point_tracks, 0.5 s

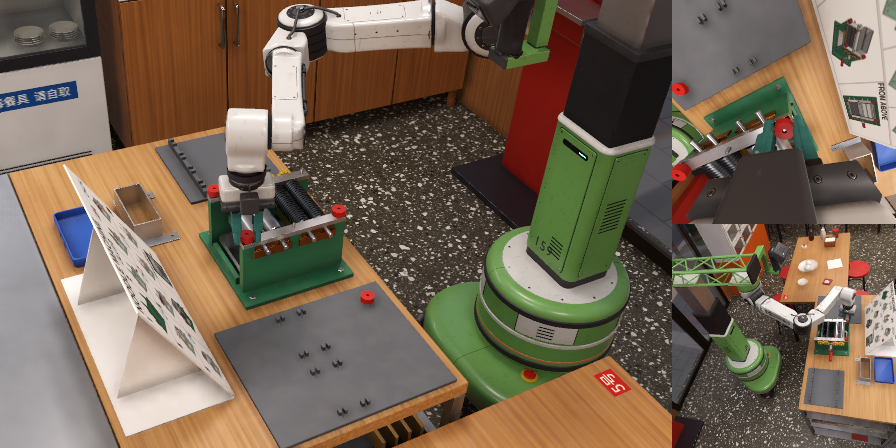R -166 19 1561, -6 79 61, -97 9 -21, 27. Base. Camera 1953, 6 -79 -61
0: (245.7, 180.2, 1.487)
1: (258.4, 232.0, 1.566)
2: (233.4, 234.3, 1.556)
base: (0.000, 0.000, 0.000)

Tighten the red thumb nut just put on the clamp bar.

0: (245.5, 180.5, 1.488)
1: (248.6, 236.1, 1.555)
2: (242.4, 230.6, 1.567)
